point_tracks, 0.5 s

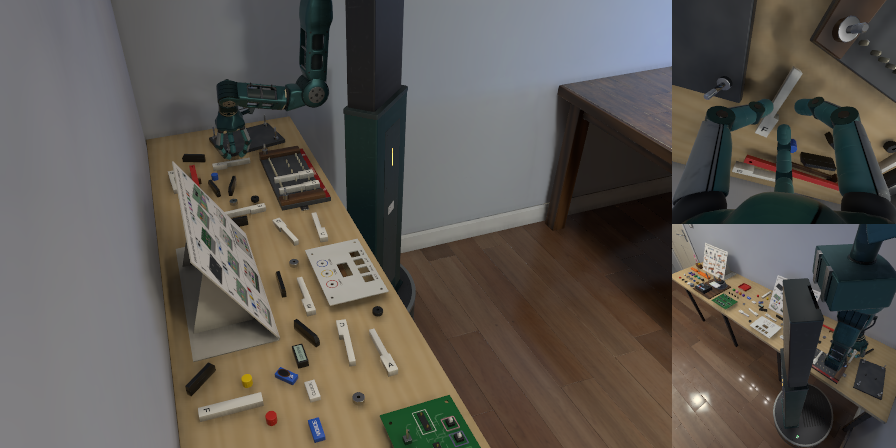R -335 -236 1918, 3 82 57, 30 54 -79, 31, tips 0 -24 153, 20 12 152, -20 12 152. Base. Camera 954, -3 -82 -58
0: (228.4, 117.8, 1.850)
1: (232.0, 148.0, 1.938)
2: (234.5, 154.8, 1.899)
3: (0.000, -0.024, 0.153)
4: (0.020, 0.012, 0.152)
5: (-0.020, 0.012, 0.152)
base: (0.000, 0.000, 0.000)

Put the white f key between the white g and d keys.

0: (228.7, 124.1, 1.864)
1: (232.6, 153.5, 1.954)
2: (234.9, 160.6, 1.914)
3: (0.000, -0.024, 0.152)
4: (0.021, 0.012, 0.153)
5: (-0.021, 0.012, 0.152)
